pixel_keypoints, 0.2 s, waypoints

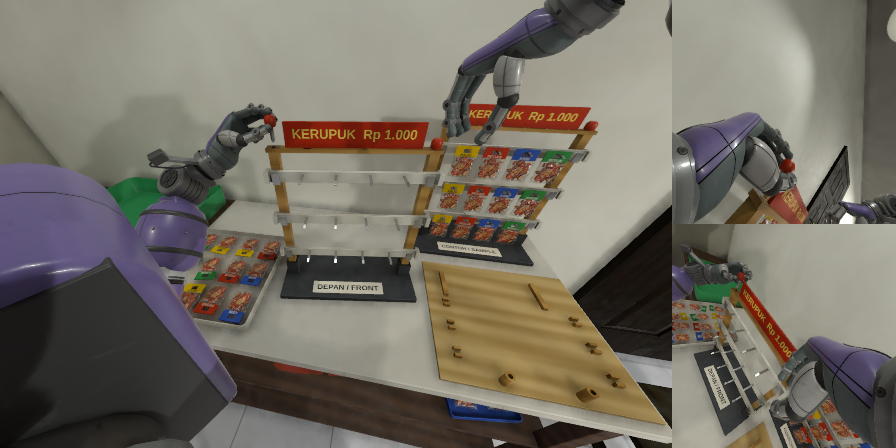R 201 -142 342, 0 79 62, -47 -54 70, 30, tips 15 24 124, 21 69 125, 3 69 125, -12 70 121. L -134 -199 435, 94 -9 -32, -5 92 -39, 18, tips 15 -28 124, 24 -62 125, 6 -60 125, -10 -43 56. Base. Head 42 38. Camera 1277, 0 -79 -62

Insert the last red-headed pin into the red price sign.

R666205500t500499500i500501500m500500500r499500501 L383370508430357515431345502t501492498i499504499m500504499r500501500 B500500500
